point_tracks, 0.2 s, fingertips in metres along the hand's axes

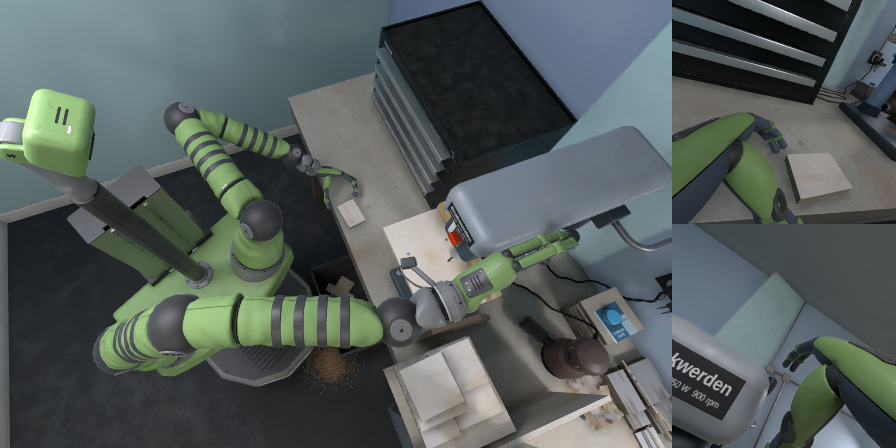R 327 60 603, 85 -13 51, 39 -50 -78, 118, tips 15 -28 141, 23 110 144, 6 110 144. L 21 -94 1367, 34 86 37, -88 43 -20, 99, tips 15 16 143, 23 -98 144, 6 -98 144. Camera 2145, -1 -39 -92
0: (482.6, 272.8, 0.543)
1: (497.9, 274.2, 0.657)
2: (564.3, 239.7, 0.550)
3 thumb: (0.015, -0.028, 0.141)
4 index: (0.023, 0.110, 0.144)
5 middle: (0.006, 0.110, 0.144)
10: (329.7, 169.8, 1.322)
11: (326.8, 205.1, 1.355)
12: (354.0, 192.2, 1.379)
13 thumb: (0.015, 0.016, 0.143)
14 index: (0.023, -0.098, 0.144)
15 middle: (0.006, -0.098, 0.144)

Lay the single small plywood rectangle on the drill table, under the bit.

0: (482.6, 272.7, 0.543)
1: (497.9, 274.1, 0.657)
2: (564.3, 239.6, 0.550)
10: (334.8, 178.2, 1.312)
11: (332.1, 213.9, 1.341)
12: (359.6, 200.6, 1.364)
13 thumb: (0.016, 0.016, 0.143)
